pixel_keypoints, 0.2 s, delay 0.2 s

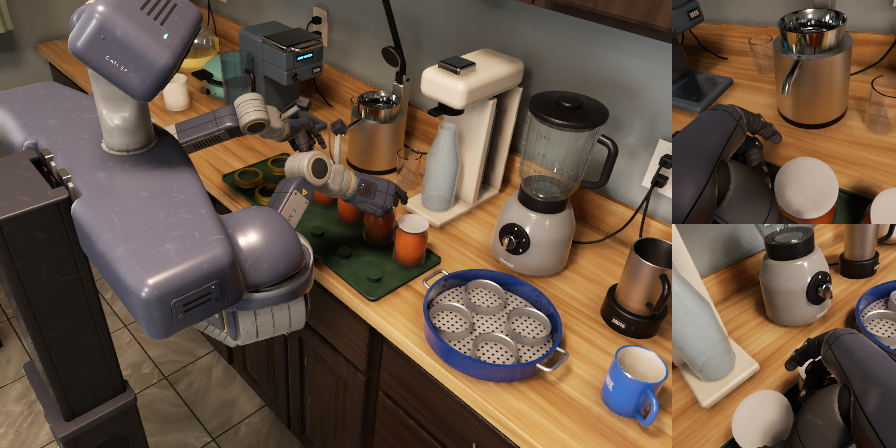R 101 -58 1266, 20 17 97, 95 20 -23, 54, tips 15 0 124, 15 94 125, 6 44 74, -10 40 66, -22 39 59. L -41 -163 1412, 50 70 50, -16 65 -75, 61, tips 15 5 124, 15 -99 125, 6 -44 74, -10 -40 66, -21 -39 59. Base. Camera 841, 2 -80 -60

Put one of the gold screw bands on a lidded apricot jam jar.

R532486456534477461569493450t500499500i500500500m500500500r500500500l501500500 L444331502460408504475383495t500499500m500500499r500500499l500500500 B500500500
